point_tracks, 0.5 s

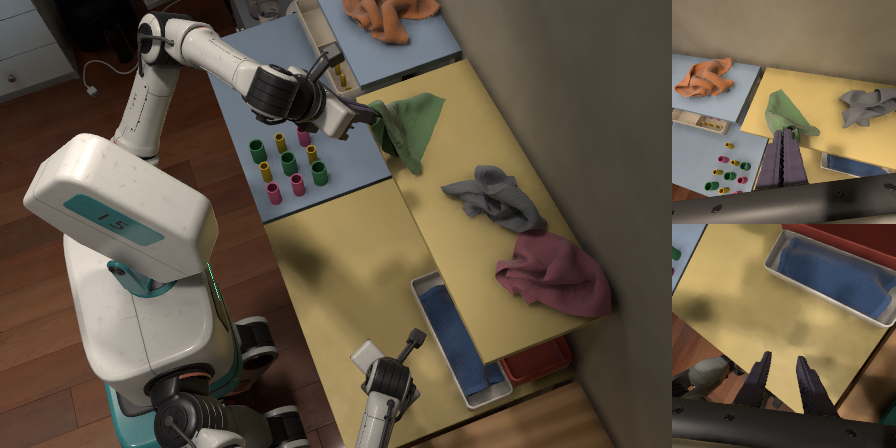R 88 280 1411, 2 12 99, 69 72 -10, 38. L 47 -186 1231, 52 -1 85, 67 62 -40, 2. Base. Camera 1515, -9 -47 -88
0: (383.4, 373.2, 1.292)
1: (369.7, 356.9, 1.414)
2: (390.8, 379.0, 1.408)
10: (324.5, 103.7, 1.129)
11: (367.2, 116.4, 1.227)
12: (358.2, 108.9, 1.236)
base: (0.000, 0.000, 0.000)

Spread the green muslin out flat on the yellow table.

0: (383.6, 373.3, 1.292)
1: (369.8, 356.9, 1.414)
2: (390.9, 379.1, 1.408)
10: (296.3, 106.4, 1.138)
11: (339.7, 129.5, 1.235)
12: (331.5, 119.7, 1.246)
